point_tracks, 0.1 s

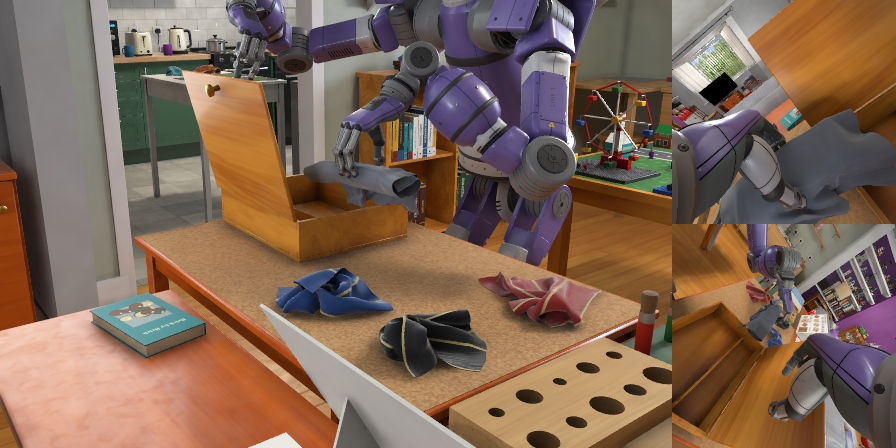R -194 -320 1425, -26 96 11, 57 25 -79, 28, tips 15 17 125, 15 76 126, 7 43 74, -10 40 66. L 39 -101 1230, -10 97 23, 83 -5 55, 60, tips 17 2 124, 21 -74 125, 4 -72 126, -13 -70 122. Base. Camera 1239, -1 -95 -30
0: (257.8, 16.2, 1.412)
1: (238.8, 71.5, 1.444)
2: (249.2, 73.1, 1.407)
3: (0.015, 0.017, 0.125)
4: (0.015, 0.076, 0.126)
5: (0.007, 0.043, 0.074)
6: (-0.010, 0.040, 0.066)
10: (363.1, 101.9, 1.202)
11: (373.5, 168.0, 1.252)
12: (337.9, 168.0, 1.208)
13: (0.017, 0.002, 0.124)
14: (0.021, -0.074, 0.125)
15: (0.004, -0.072, 0.126)
16: (-0.013, -0.070, 0.122)
base: (0.000, 0.000, 0.000)

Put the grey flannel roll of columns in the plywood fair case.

0: (257.3, 26.6, 1.433)
1: (241.1, 81.6, 1.469)
2: (251.4, 83.4, 1.432)
4: (0.014, 0.076, 0.126)
5: (0.007, 0.044, 0.074)
6: (-0.010, 0.040, 0.065)
10: (352.4, 99.5, 1.231)
11: (359.0, 164.5, 1.275)
12: (330.4, 163.8, 1.239)
13: (0.016, -0.022, 0.124)
14: (0.021, -0.062, 0.123)
15: (0.004, -0.065, 0.124)
16: (-0.013, -0.066, 0.121)
